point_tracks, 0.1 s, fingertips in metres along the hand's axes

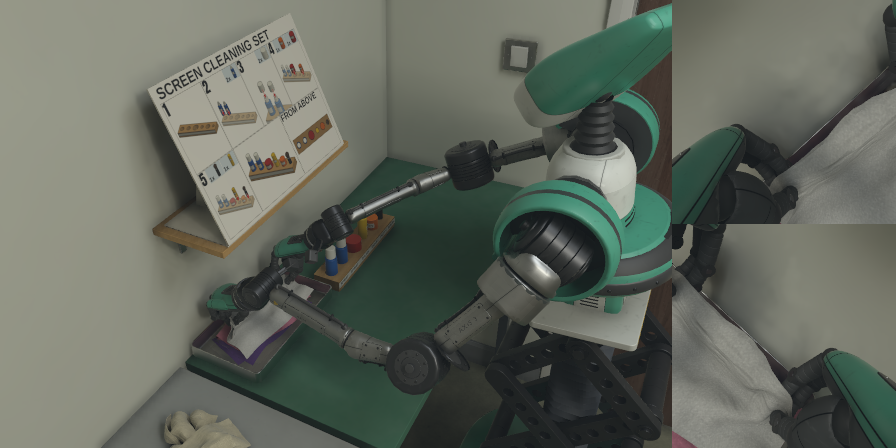R -117 132 1521, -9 79 61, -94 -27 22, 0, tips 17 45 122, 24 57 125, 5 56 125, -10 43 56, -22 42 51. L -223 212 1402, -6 75 66, 77 46 -45, 0, tips 17 -45 122, 23 -58 125, 6 -53 124, -10 -43 56, -22 -42 51. Base. Camera 1029, -5 -82 -57
0: (287.9, 239.3, 1.448)
1: (289.7, 279.5, 1.519)
2: (282.0, 277.1, 1.523)
3 thumb: (0.017, 0.045, 0.122)
4 index: (0.024, 0.057, 0.125)
5 middle: (0.005, 0.056, 0.125)
6 ring: (-0.010, 0.043, 0.056)
7 little: (-0.022, 0.042, 0.051)
10: (231.1, 281.7, 1.323)
11: (236.6, 322.0, 1.397)
12: (230.3, 317.2, 1.406)
13 thumb: (0.017, -0.045, 0.122)
14 index: (0.023, -0.058, 0.125)
15 middle: (0.006, -0.053, 0.124)
16 ring: (-0.010, -0.043, 0.056)
17 little: (-0.022, -0.042, 0.051)
base: (0.000, 0.000, 0.000)

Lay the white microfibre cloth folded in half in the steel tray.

0: (287.0, 240.0, 1.445)
1: (288.9, 280.4, 1.515)
2: (281.1, 277.9, 1.520)
3 thumb: (0.018, 0.058, 0.116)
4 index: (0.022, 0.047, 0.121)
5 middle: (0.005, 0.047, 0.121)
6 ring: (-0.010, 0.044, 0.056)
7 little: (-0.021, 0.041, 0.051)
10: (229.9, 282.9, 1.320)
11: (235.4, 323.2, 1.394)
12: (229.1, 318.4, 1.403)
13 thumb: (0.017, -0.058, 0.116)
14 index: (0.022, -0.047, 0.122)
15 middle: (0.006, -0.048, 0.121)
16 ring: (-0.011, -0.043, 0.056)
